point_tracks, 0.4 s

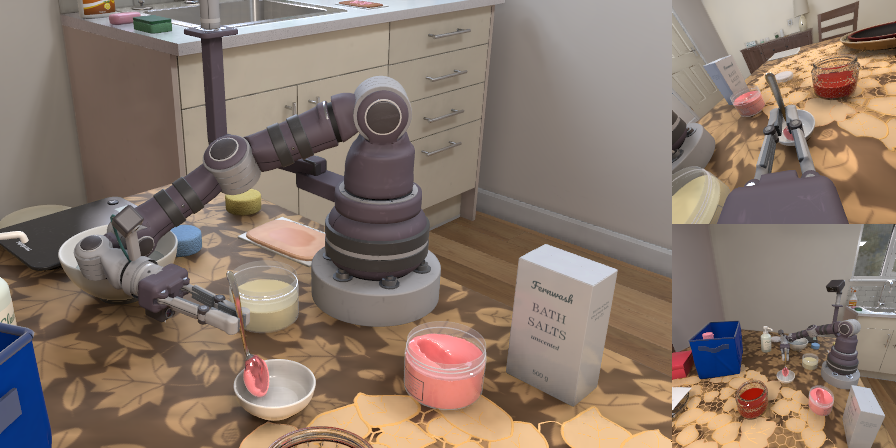R -110 96 759, 86 31 -41, -50 34 -79, 6. Camera 492, 1 -91 -41
0: (141.2, 277.1, 0.809)
1: (236.2, 310.8, 0.770)
2: (220.5, 322.1, 0.749)

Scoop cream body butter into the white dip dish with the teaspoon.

0: (130.3, 271.6, 0.813)
1: (222.4, 306.4, 0.772)
2: (210.1, 314.9, 0.756)
